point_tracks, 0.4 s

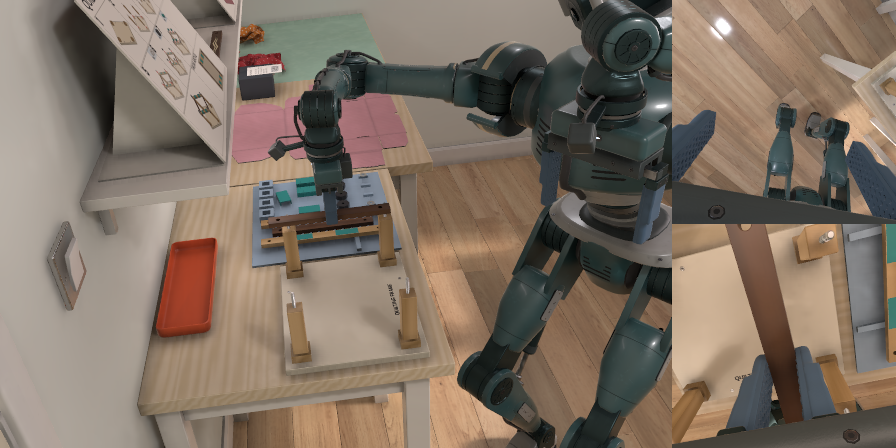R -9 -19 1241, 8 83 55, -10 -54 84, 21. L 301 -14 787, 8 83 55, -65 -37 66, 110. Base. Camera 840, -8 -83 -55
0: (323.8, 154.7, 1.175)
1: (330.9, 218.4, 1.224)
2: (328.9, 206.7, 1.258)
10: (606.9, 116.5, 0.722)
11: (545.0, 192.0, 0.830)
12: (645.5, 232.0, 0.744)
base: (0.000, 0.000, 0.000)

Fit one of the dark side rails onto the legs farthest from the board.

0: (334.5, 184.4, 1.092)
1: (340.8, 248.1, 1.149)
2: (339.6, 241.5, 1.165)
10: (607.0, 116.4, 0.722)
11: (545.1, 191.9, 0.830)
12: (645.6, 232.0, 0.744)
